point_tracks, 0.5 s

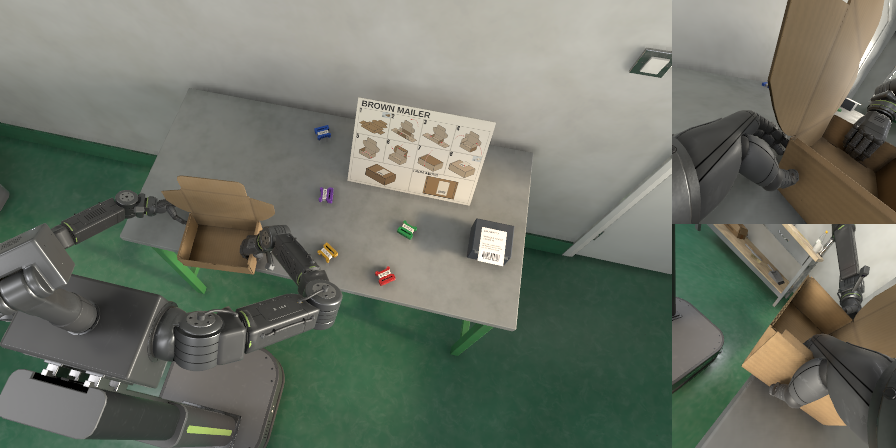R -261 108 1540, 4 43 90, -98 -15 11, 5, tips 14 28 104, 17 44 103, 3 46 103, -10 46 102, -23 47 92. L -465 -20 1560, 73 66 19, -61 75 -27, 27, tips 9 -18 104, 17 -58 105, 3 -57 105, -11 -52 102, -23 -54 92. Base. Camera 2237, -3 -41 -91
0: (245.5, 242.3, 1.431)
1: (256.9, 257.6, 1.538)
2: (249.4, 256.3, 1.541)
3: (0.014, 0.028, 0.104)
4: (0.017, 0.044, 0.103)
5: (0.003, 0.046, 0.103)
6: (-0.010, 0.046, 0.102)
7: (-0.023, 0.047, 0.092)
10: (161.8, 192.1, 1.537)
11: (186.4, 222.3, 1.553)
12: (196.3, 211.6, 1.566)
13: (0.009, -0.018, 0.104)
14: (0.017, -0.058, 0.105)
15: (0.003, -0.057, 0.105)
16: (-0.011, -0.052, 0.102)
17: (-0.023, -0.054, 0.092)
base: (0.000, 0.000, 0.000)

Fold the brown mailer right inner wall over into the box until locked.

0: (245.5, 241.8, 1.431)
1: (256.1, 257.1, 1.539)
2: (250.0, 256.2, 1.541)
3: (0.015, 0.052, 0.094)
4: (0.017, 0.036, 0.100)
5: (0.003, 0.045, 0.103)
6: (-0.010, 0.043, 0.100)
10: (162.4, 192.7, 1.537)
11: (185.7, 224.5, 1.551)
12: (198.5, 210.3, 1.568)
13: (0.014, -0.012, 0.105)
14: (0.017, -0.067, 0.105)
15: (0.003, -0.067, 0.105)
16: (-0.011, -0.067, 0.102)
17: (-0.023, -0.069, 0.091)
